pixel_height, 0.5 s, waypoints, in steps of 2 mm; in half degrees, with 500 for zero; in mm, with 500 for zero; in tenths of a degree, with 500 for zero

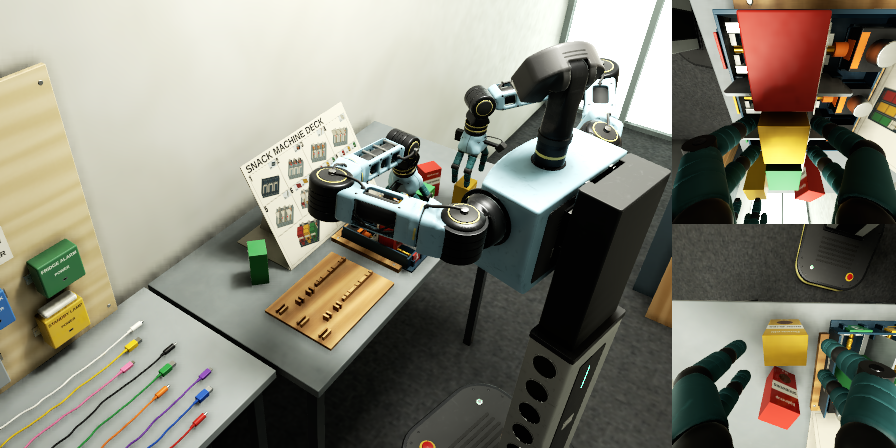R 378 1015 1490, 0 100 0, -57 0 -82, 76, tips 18 -46 131, 19 46 131, -19 46 131, -19 -46 131. L 199 1028 1359, 16 96 22, -80 0 60, 53, tips 19 34 131, 19 -35 131, -19 -35 131, -19 34 131. Base. Camera 1948, 0 63 78, 100 -1 0

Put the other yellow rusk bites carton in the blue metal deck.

R467172467500500500501t500500500i500500500m500500500r500500500 L402186491500499500516t500508500i500492500m500493500r500508500 B500500500
